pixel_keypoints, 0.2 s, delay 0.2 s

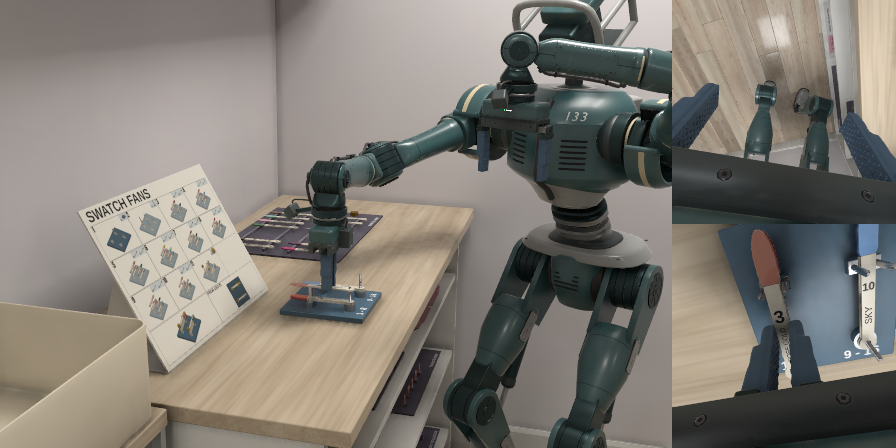R -15 114 1602, -1 97 26, 29 -25 93, 11. L 312 -97 1459, 0 96 26, -72 -19 67, 110. Base. Camera 1399, 0 -96 -26

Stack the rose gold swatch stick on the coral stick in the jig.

R492505502490595505493591499 B500500500
